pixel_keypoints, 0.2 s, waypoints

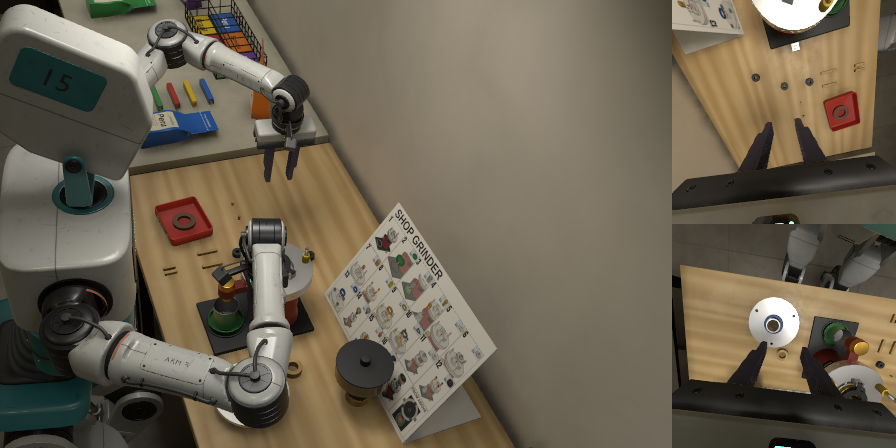R -150 203 1546, -11 70 70, -38 -68 63, 62. L -134 -116 1834, -16 60 79, -95 11 -28, 40. Base. Camera 1434, 12 -71 -70

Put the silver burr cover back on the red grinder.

R424632505428714504415665504 L454371502436428499460421502 B500500500
